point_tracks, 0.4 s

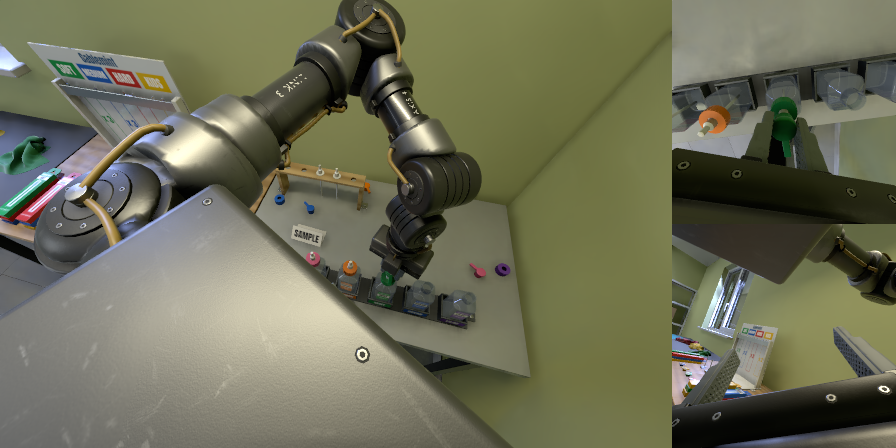R -55 144 439, -53 -85 -4, 83 -51 -23, 110. L 127 106 576, 1 55 83, 81 49 -33, 25. Base. Head 43 56. Camera 708, 0 -55 -83
0: (339.9, 363.0, 0.444)
1: (274.4, 321.4, 0.454)
2: (334.7, 289.2, 0.424)
10: (401.9, 244.2, 0.476)
11: (399.4, 275.1, 0.568)
12: (382.1, 264.4, 0.583)
base: (0.000, 0.000, 0.000)
head: (0.749, 0.984)

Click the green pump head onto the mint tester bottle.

0: (340.3, 362.0, 0.445)
1: (275.0, 320.6, 0.455)
2: (335.2, 288.3, 0.425)
10: (401.7, 243.7, 0.478)
11: (402.2, 276.7, 0.567)
12: (378.5, 262.1, 0.587)
head: (0.748, 0.984)
